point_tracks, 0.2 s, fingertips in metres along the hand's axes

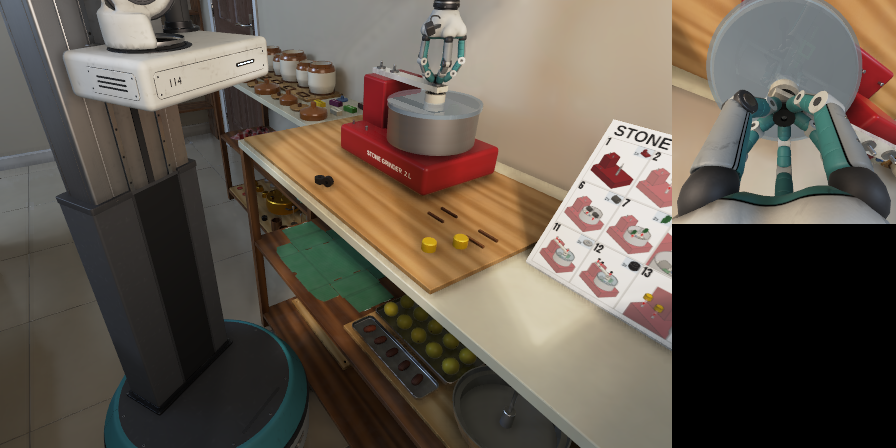R 252 -367 1053, 0 85 53, -10 -52 85, 22, tips 0 -19 146, 17 -6 146, 12 15 146, -11 16 146, -18 -5 146. Base. Camera 1347, 0 -85 -53
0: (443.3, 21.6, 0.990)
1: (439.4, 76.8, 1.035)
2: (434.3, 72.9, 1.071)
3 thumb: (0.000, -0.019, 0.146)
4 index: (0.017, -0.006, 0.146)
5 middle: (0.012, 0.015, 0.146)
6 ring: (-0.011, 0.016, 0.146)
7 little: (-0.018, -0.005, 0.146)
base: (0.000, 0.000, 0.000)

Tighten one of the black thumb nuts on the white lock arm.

0: (443.6, 21.2, 0.989)
1: (436.2, 75.7, 1.042)
2: (437.9, 73.3, 1.063)
3 thumb: (0.000, -0.003, 0.137)
4 index: (-0.002, 0.001, 0.134)
5 middle: (-0.003, -0.001, 0.133)
6 ring: (0.002, -0.003, 0.133)
7 little: (0.003, 0.000, 0.133)
